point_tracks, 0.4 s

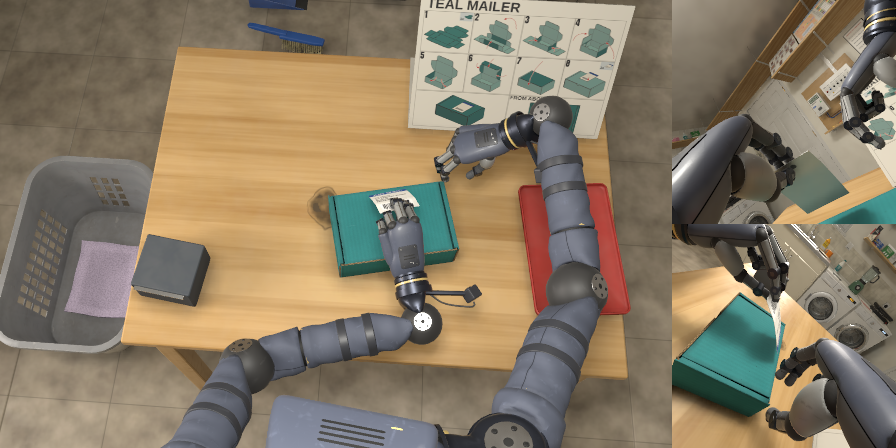R 240 -98 1389, -17 39 90, -98 -2 -17, 35, tips 15 22 124, 23 72 125, 6 71 125, -10 40 66, -21 39 59. L 117 -29 1321, -18 -61 77, 10 77 63, 0, tips 14 -42 123, 23 -53 125, 6 -53 125, -11 -43 56, -22 -42 51. Base. Camera 2124, -1 -39 -92
0: (478.9, 142.4, 1.280)
1: (470.8, 173.3, 1.394)
2: (444.2, 172.4, 1.384)
3: (0.015, 0.022, 0.124)
4: (0.023, 0.072, 0.125)
5: (0.006, 0.071, 0.125)
6: (-0.010, 0.040, 0.066)
7: (-0.021, 0.039, 0.059)
10: (415.2, 248.7, 1.228)
11: (398.3, 211.7, 1.327)
12: (397.8, 203.3, 1.314)
13: (0.014, -0.042, 0.123)
14: (0.023, -0.053, 0.125)
15: (0.006, -0.053, 0.125)
16: (-0.011, -0.043, 0.056)
17: (-0.022, -0.042, 0.051)
base: (0.000, 0.000, 0.000)

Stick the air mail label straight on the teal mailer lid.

0: (479.0, 142.4, 1.281)
1: (470.9, 173.2, 1.394)
2: (444.2, 172.4, 1.385)
3: (0.015, 0.022, 0.125)
4: (0.023, 0.072, 0.126)
10: (414.7, 248.3, 1.230)
11: (397.9, 211.4, 1.329)
12: (397.4, 203.0, 1.316)
13: (0.016, -0.052, 0.119)
14: (0.022, -0.046, 0.122)
15: (0.006, -0.047, 0.121)
